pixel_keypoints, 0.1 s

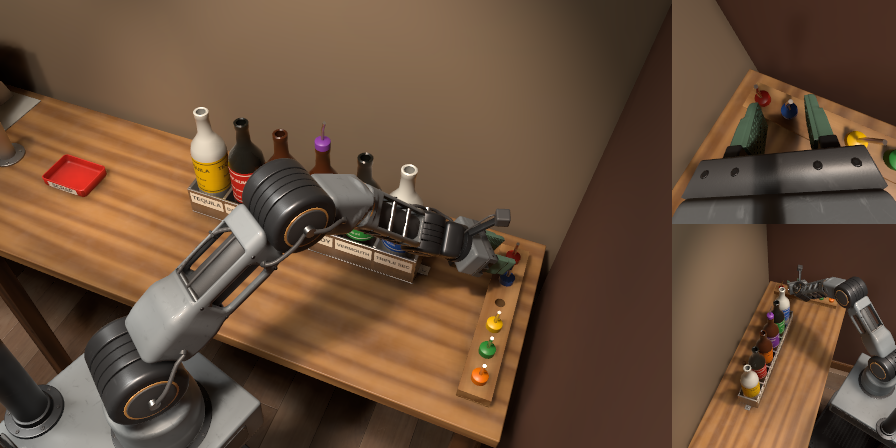R 309 58 1148, 84 22 50, 19 74 -64, 45. Camera 1844, 1 -66 -76

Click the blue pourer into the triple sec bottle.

R614524500654525500667564500
